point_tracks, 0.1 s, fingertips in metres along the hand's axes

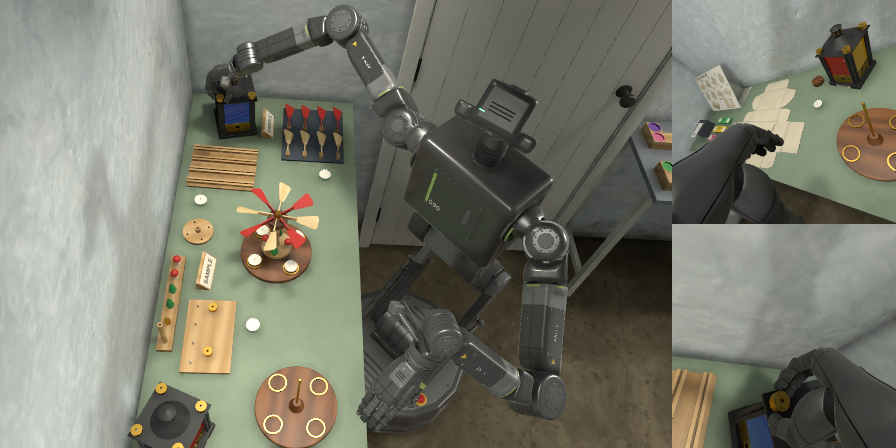R -362 -400 1885, -9 57 81, -87 -44 21, 26, tips 14 26 124, 24 68 125, 6 67 125, -9 41 56, -22 40 51. L 98 364 1272, -10 57 81, 74 -51 45, 96, tips 15 12 123, 21 -106 124, 4 -106 125, -13 -107 122, -28 -104 102. Base. Camera 1521, 10 -57 -81
0: (217.2, 66.0, 1.787)
1: (226.0, 98.9, 1.880)
2: (213.7, 93.1, 1.889)
3 thumb: (0.014, 0.026, 0.124)
4 index: (0.024, 0.068, 0.125)
5 middle: (0.006, 0.067, 0.125)
6 ring: (-0.009, 0.041, 0.056)
7 little: (-0.022, 0.040, 0.051)
10: (391.1, 373.7, 1.175)
11: (399.9, 377.3, 1.298)
12: (361.6, 412.1, 1.246)
13 thumb: (0.015, 0.012, 0.123)
14 index: (0.021, -0.106, 0.124)
15 middle: (0.004, -0.106, 0.125)
16 ring: (-0.013, -0.107, 0.122)
17 little: (-0.028, -0.104, 0.102)
base: (0.000, 0.000, 0.000)

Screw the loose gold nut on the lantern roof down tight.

0: (217.0, 65.6, 1.787)
1: (226.4, 97.2, 1.884)
2: (212.2, 93.7, 1.886)
5 middle: (0.006, 0.068, 0.125)
6 ring: (-0.009, 0.040, 0.059)
7 little: (-0.021, 0.039, 0.054)
10: (390.7, 373.6, 1.175)
11: (399.5, 377.3, 1.298)
12: (361.2, 412.0, 1.246)
